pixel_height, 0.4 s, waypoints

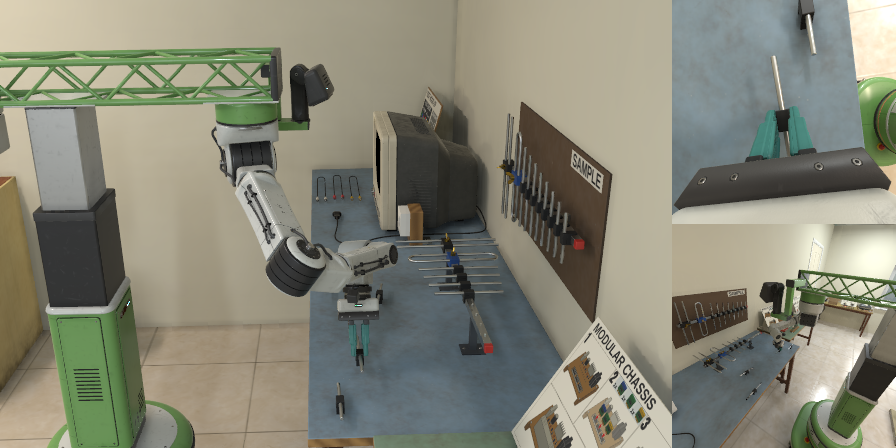R 39 919 1542, 2 90 -43, -100 0 -5, 17. Base. Camera 978, -1 36 93, 100 2 0

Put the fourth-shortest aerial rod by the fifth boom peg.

R381329102500461500491
